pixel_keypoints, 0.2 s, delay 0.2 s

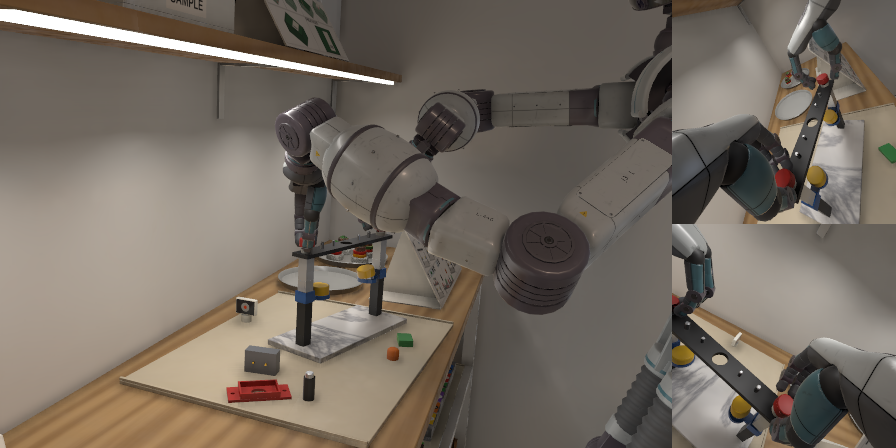R 102 -2 1449, -4 98 19, -89 -13 44, 39, tips 21 29 153, 34 87 155, 9 88 154. L -56 30 1244, -6 98 19, 12 20 -97, 21, tips 21 -38 153, 34 -81 155, 9 -78 154. Base. Camera 1327, 5 -98 -19

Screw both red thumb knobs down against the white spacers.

R547419500557500499531495501t500500501i500501500m500500500 L474431500471526498470518502t500504500i500496500m500497499 B500500500
